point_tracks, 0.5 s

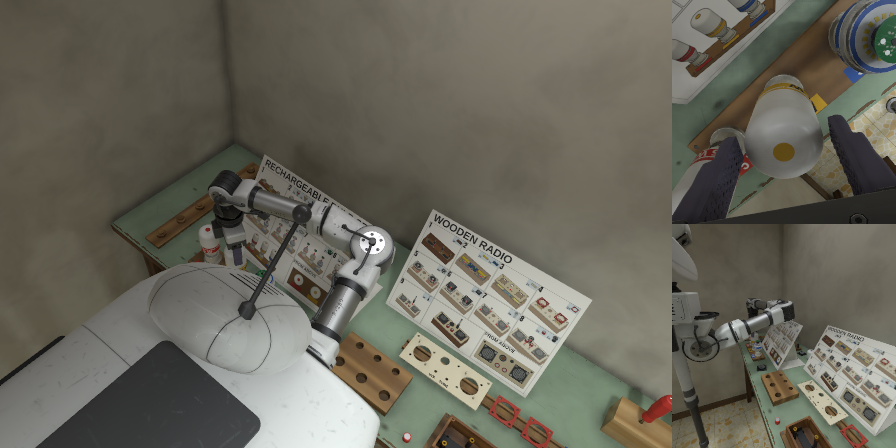R -263 68 1338, -6 67 74, 37 71 -60, 65. Base. Camera 1199, 7 -67 -74
0: (229.3, 217.9, 1.248)
1: (229.3, 237.1, 1.363)
2: (237.7, 261.4, 1.312)
base: (0.000, 0.000, 0.000)

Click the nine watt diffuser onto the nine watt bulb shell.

0: (255.8, 192.6, 1.204)
1: (247.0, 216.4, 1.314)
2: (269.8, 237.5, 1.272)
